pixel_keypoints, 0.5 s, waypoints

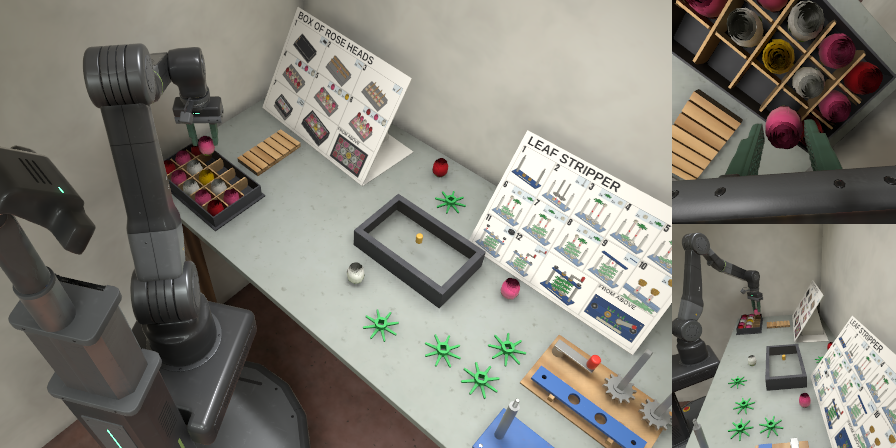R -331 -213 1547, 0 64 77, -100 1 0, 41. Base. Camera 1151, 0 -64 -77

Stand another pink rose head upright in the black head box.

R364336520382390519361390519 B500500500
